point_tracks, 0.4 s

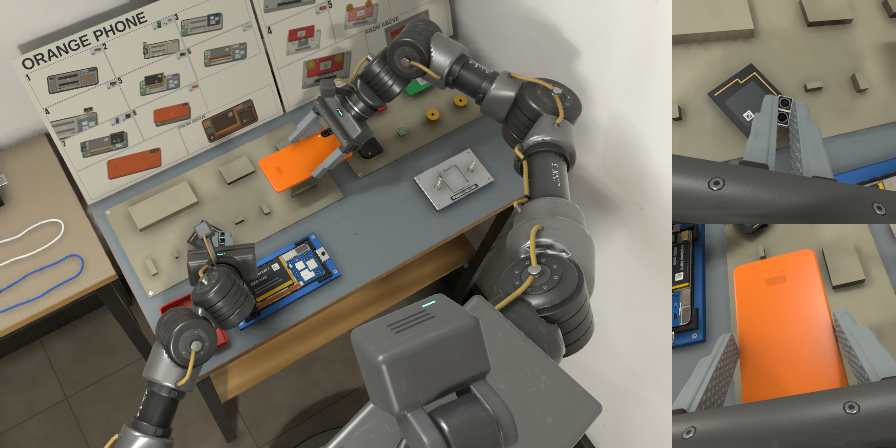R -53 -129 1319, -68 62 38, -52 -78 35, 76. L -202 28 1274, -15 -41 90, 99 -11 11, 11. Base. Camera 1217, 5 -43 -90
0: (351.3, 108.6, 1.273)
1: (319.7, 172.8, 1.302)
2: (293.4, 134.1, 1.335)
10: (221.7, 270.4, 1.166)
11: (230.2, 237.7, 1.276)
12: (212.6, 239.6, 1.272)
base: (0.000, 0.000, 0.000)

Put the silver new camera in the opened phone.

0: (351.3, 108.5, 1.273)
1: (318.2, 170.6, 1.304)
2: (294.7, 135.9, 1.334)
10: (222.5, 270.5, 1.168)
11: (243.6, 240.6, 1.277)
12: (232.5, 238.7, 1.277)
